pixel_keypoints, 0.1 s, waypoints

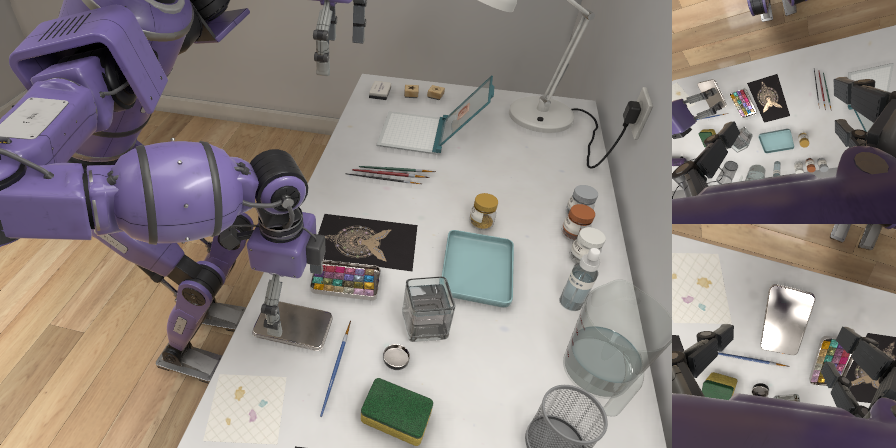R -78 125 853, 0 73 68, 25 -66 71, 128. L -3 -292 898, 1 73 68, 26 -66 71, 128. Camera 746, -1 -73 -68

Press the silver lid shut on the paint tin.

R447537503437668501467563505 L497146500
